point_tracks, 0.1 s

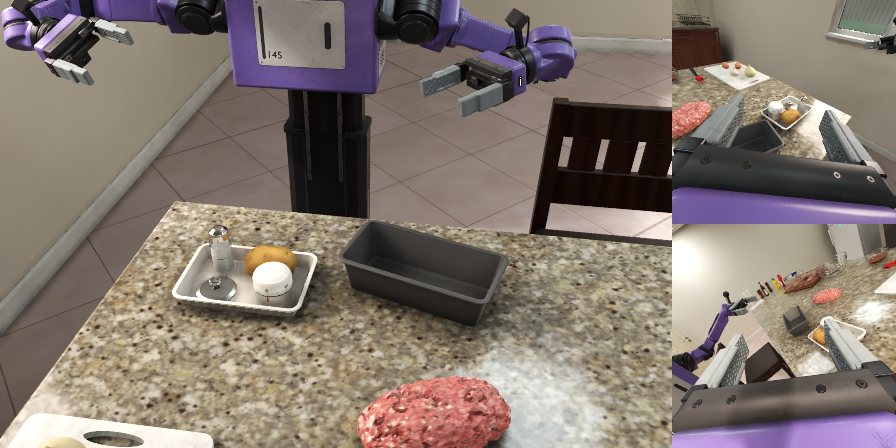R -396 -288 1103, 84 35 -41, -51 76 -41, 94. L 176 -203 1023, -87 40 -28, -45 -44 77, 94. Camera 703, -2 -82 -57
0: (57.6, 38.9, 1.153)
1: (125.4, 33.9, 1.126)
2: (81.6, 77.1, 1.080)
10: (505.5, 69.7, 1.057)
11: (425.3, 85.2, 1.067)
12: (467.5, 105.9, 0.979)

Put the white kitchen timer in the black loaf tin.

0: (57.4, 38.8, 1.153)
1: (125.2, 33.7, 1.126)
2: (81.4, 76.9, 1.080)
10: (465.5, 84.9, 1.051)
11: (388.0, 110.7, 1.056)
12: (435.0, 134.4, 0.976)
